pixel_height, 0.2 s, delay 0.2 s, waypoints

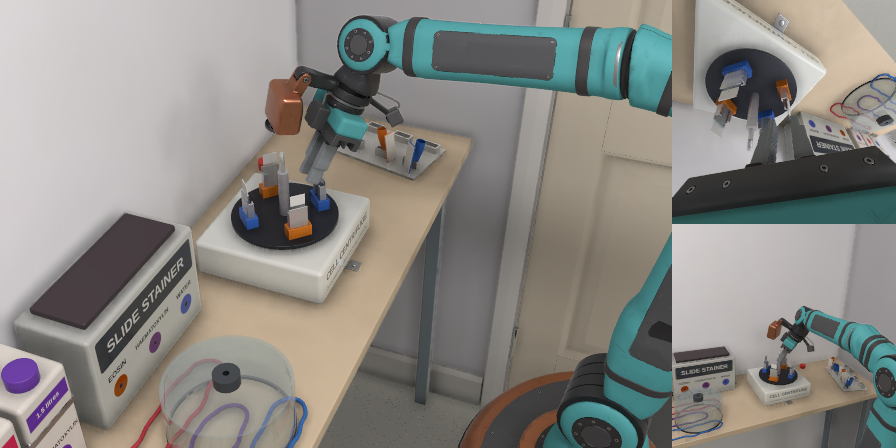R -43 749 1130, -42 89 -16, 36 0 -93, 19. Camera 943, 0 60 80, 100 0 0

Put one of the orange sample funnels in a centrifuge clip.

R331148183503532482519
